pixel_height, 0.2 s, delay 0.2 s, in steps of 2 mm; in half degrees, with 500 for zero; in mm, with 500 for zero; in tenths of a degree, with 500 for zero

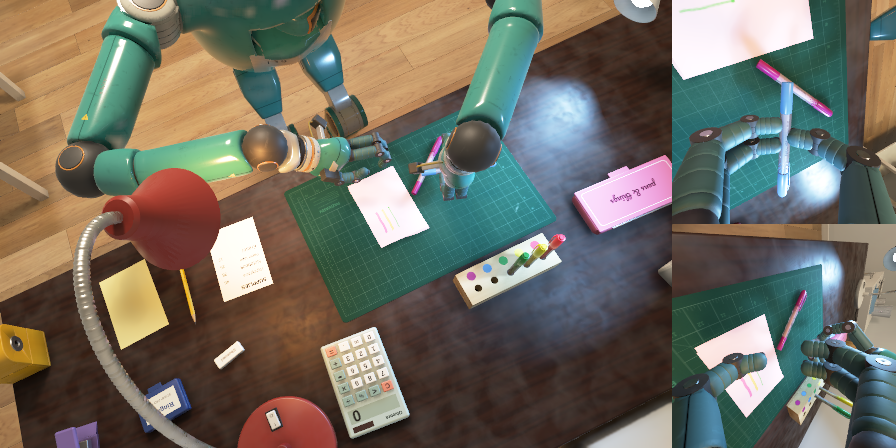R -15 788 413, 73 66 17, 65 -75 15, 32, tips 0 -25 129, 12 24 131, -12 24 131. L 121 816 409, -3 95 32, -8 -32 94, 4, tips 0 12 128, 12 -9 130, -12 -9 130. Base. Camera 1619, -11 93 35, 99 11 0

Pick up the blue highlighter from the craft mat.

R375165415500500500501t500500500i500500500m500500500 L427180403516428507496t500485490i500513493m500514492
